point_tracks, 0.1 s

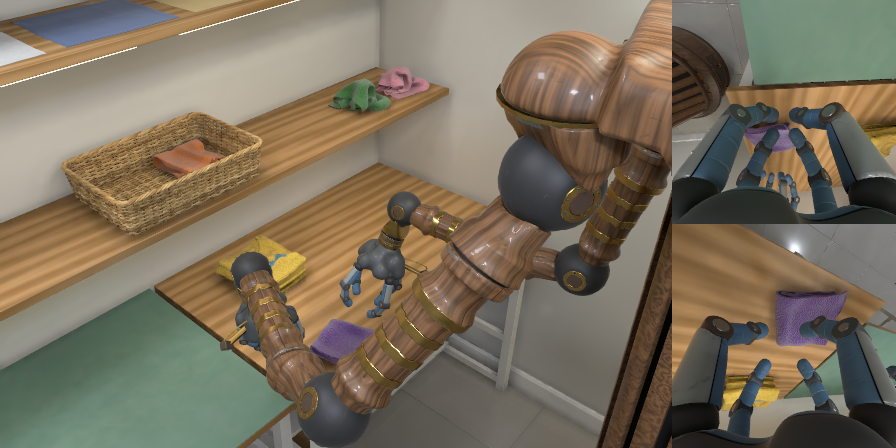R 73 196 1666, -32 82 47, -87 -5 -49, 67, tips 0 -43 179, 44 0 179, 0 43 179, -43 0 178. L -138 284 1495, 10 67 74, -99 10 5, 28, tips 0 24 179, 24 0 179, 0 -24 179, -24 0 179. Base. Camera 1196, -3 -83 -55
0: (379.6, 262.2, 1.609)
1: (377.6, 299.2, 1.688)
2: (348.8, 299.5, 1.644)
3: (0.000, -0.043, 0.179)
4: (0.044, 0.000, 0.179)
5: (0.000, 0.043, 0.179)
6: (-0.043, 0.000, 0.178)
10: (265.4, 316.9, 1.407)
11: (264.6, 347.0, 1.496)
12: (285.2, 345.1, 1.494)
13: (0.000, 0.024, 0.179)
14: (0.024, 0.000, 0.179)
15: (0.000, -0.024, 0.179)
16: (-0.024, 0.000, 0.179)
base: (0.000, 0.000, 0.000)

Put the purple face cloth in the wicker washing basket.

0: (377.1, 262.7, 1.613)
1: (378.2, 301.3, 1.686)
2: (347.8, 300.6, 1.651)
4: (0.044, 0.000, 0.178)
5: (0.000, 0.044, 0.178)
6: (-0.043, 0.000, 0.179)
10: (266.3, 319.1, 1.401)
11: (265.5, 348.4, 1.492)
12: (286.4, 346.5, 1.490)
14: (0.023, 0.000, 0.179)
15: (0.000, -0.024, 0.178)
